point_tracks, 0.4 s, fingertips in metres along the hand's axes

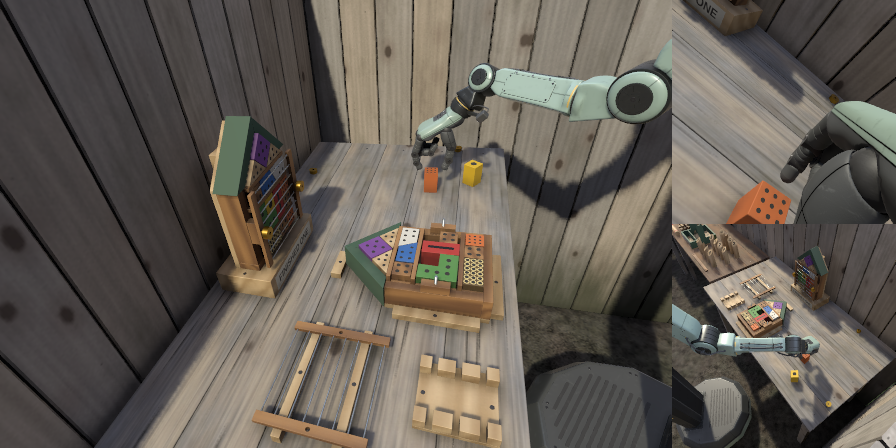R 280 -174 1118, 10 80 59, -97 -4 22, 33, tips 19 20 149, 20 92 150, 8 52 90, -13 48 80. Base. Camera 637, -10 -80 -59
0: (433.1, 124.2, 1.047)
1: (440.3, 163.5, 1.112)
2: (421.8, 163.3, 1.124)
3 thumb: (0.019, 0.020, 0.149)
4 index: (0.020, 0.092, 0.150)
5 middle: (0.008, 0.052, 0.090)
6 ring: (-0.013, 0.048, 0.080)
base: (0.000, 0.000, 0.000)

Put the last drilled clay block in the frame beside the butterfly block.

0: (432.3, 130.5, 1.058)
1: (439.4, 169.0, 1.123)
2: (421.0, 168.8, 1.135)
3 thumb: (0.020, 0.021, 0.148)
5 middle: (0.007, 0.052, 0.090)
